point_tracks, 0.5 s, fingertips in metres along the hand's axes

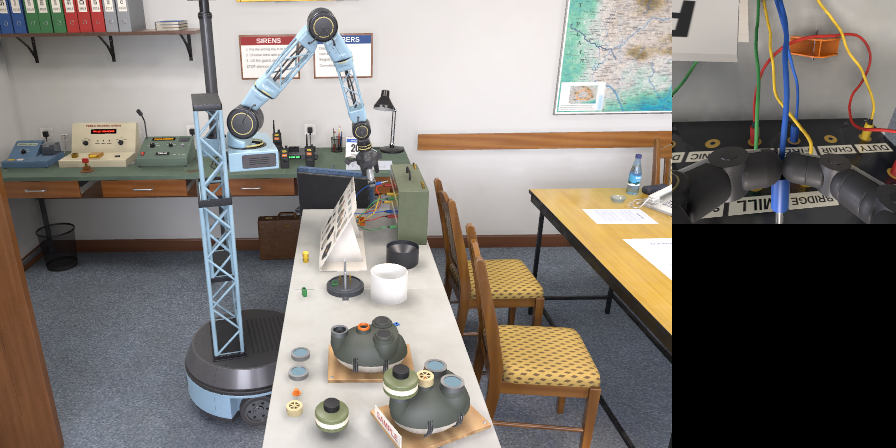R 167 -180 2662, 21 84 50, -2 -51 86, 0, tips 0 -13 158, 30 117 164, 0 8 161, -30 119 162. Camera 1024, -2 -93 -36
0: (366.9, 159.8, 2.602)
1: (371.8, 184.4, 2.653)
2: (371.5, 182.4, 2.671)
3 thumb: (0.000, -0.013, 0.158)
4 index: (0.030, 0.117, 0.164)
5 middle: (0.000, 0.008, 0.161)
6 ring: (-0.030, 0.119, 0.162)

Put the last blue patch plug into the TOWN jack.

0: (375.9, 172.0, 2.516)
1: (375.2, 196.8, 2.576)
2: (374.8, 194.4, 2.593)
3 thumb: (0.000, -0.010, 0.157)
4 index: (0.030, 0.116, 0.164)
5 middle: (0.000, 0.003, 0.158)
6 ring: (-0.030, 0.120, 0.161)
